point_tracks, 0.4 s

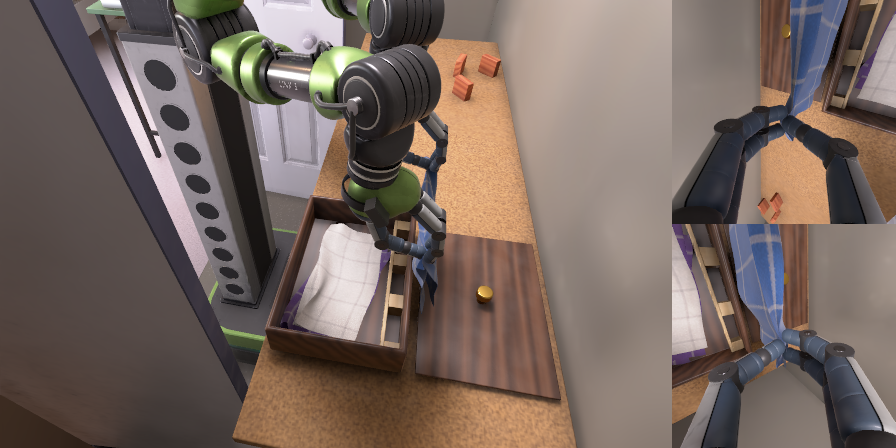R 119 35 534, 56 63 53, 81 -27 -53, 0, tips 0 -8 143, 12 6 145, -12 5 145. L 156 -104 656, 56 63 54, -81 27 53, 0, tips 0 7 143, 12 -5 145, -12 -5 145. Base. Camera 1451, 0 -67 -74
0: (378.4, 188.2, 0.470)
1: (416.3, 250.3, 0.539)
2: (430.0, 246.8, 0.528)
3: (0.000, -0.008, 0.143)
4: (0.012, 0.006, 0.145)
5: (-0.012, 0.005, 0.145)
10: (394.3, 103.3, 0.591)
11: (423.5, 162.5, 0.661)
12: (434.7, 158.2, 0.651)
13: (0.000, 0.007, 0.143)
14: (0.012, -0.005, 0.145)
15: (-0.012, -0.005, 0.145)
base: (0.000, 0.000, 0.000)

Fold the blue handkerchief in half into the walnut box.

0: (379.9, 201.8, 0.453)
1: (418.5, 264.8, 0.522)
2: (433.0, 261.5, 0.511)
3: (0.000, 0.001, 0.139)
4: (0.012, -0.002, 0.142)
5: (-0.012, -0.002, 0.142)
10: (395.7, 112.0, 0.576)
11: (425.2, 172.1, 0.646)
12: (436.7, 167.9, 0.635)
13: (0.000, -0.002, 0.139)
14: (0.012, 0.002, 0.142)
15: (-0.012, 0.004, 0.141)
